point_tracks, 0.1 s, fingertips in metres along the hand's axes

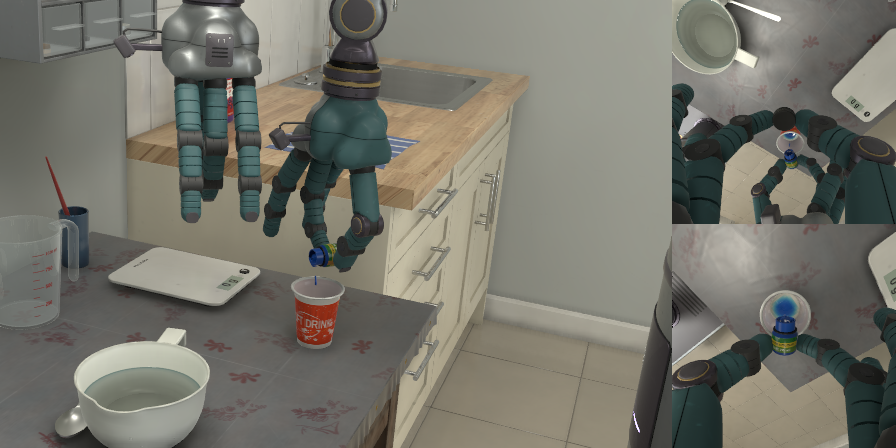R -4 35 1317, -10 94 33, -55 -33 77, 26, tips 0 -28 231, 37 124 232, 0 26 235, -37 124 232. L -178 -65 1204, -8 95 31, -29 -32 90, 24, tips 0 28 231, 37 -125 232, 0 -24 234, -37 -125 232. Camera 641, 7 -94 -34
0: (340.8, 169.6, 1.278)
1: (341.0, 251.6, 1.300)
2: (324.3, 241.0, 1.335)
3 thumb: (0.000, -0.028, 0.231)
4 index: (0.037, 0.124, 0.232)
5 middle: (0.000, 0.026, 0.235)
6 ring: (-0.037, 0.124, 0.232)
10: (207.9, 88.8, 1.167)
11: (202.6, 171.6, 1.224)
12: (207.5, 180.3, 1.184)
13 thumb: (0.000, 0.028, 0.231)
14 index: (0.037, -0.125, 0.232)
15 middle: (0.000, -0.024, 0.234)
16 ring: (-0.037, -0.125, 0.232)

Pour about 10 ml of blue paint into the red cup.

0: (346.8, 171.0, 1.284)
1: (339.7, 251.3, 1.307)
2: (328.6, 244.3, 1.330)
3 thumb: (0.000, -0.004, 0.221)
4 index: (0.037, 0.125, 0.232)
5 middle: (0.000, -0.015, 0.216)
6 ring: (-0.037, 0.125, 0.232)
10: (208.0, 88.9, 1.167)
11: (203.4, 173.0, 1.217)
12: (206.7, 178.8, 1.190)
13 thumb: (0.000, 0.017, 0.227)
15 middle: (0.000, -0.007, 0.228)
